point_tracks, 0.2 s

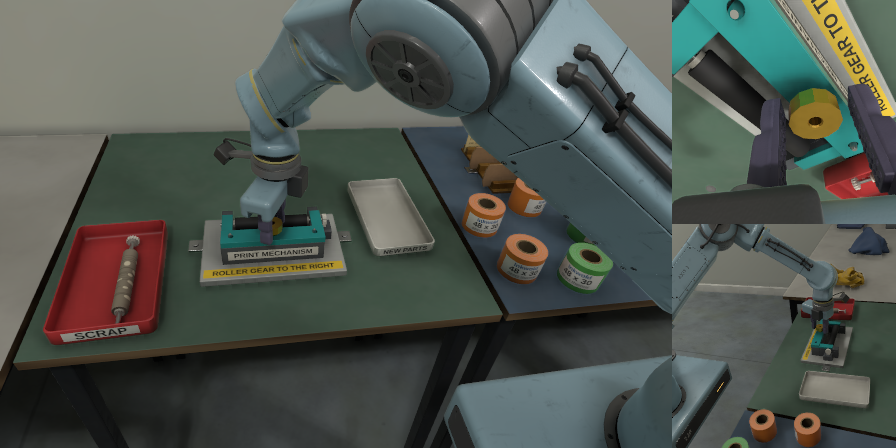R -89 -9 680, -6 77 64, -27 60 -75, 38. Camera 510, 7 -77 -64
0: (274.8, 148.5, 0.603)
1: (283.4, 206.2, 0.701)
2: (269.2, 228.7, 0.658)

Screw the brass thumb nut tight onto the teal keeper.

0: (268.2, 147.8, 0.603)
1: (269.1, 205.0, 0.701)
2: (272.6, 228.8, 0.658)
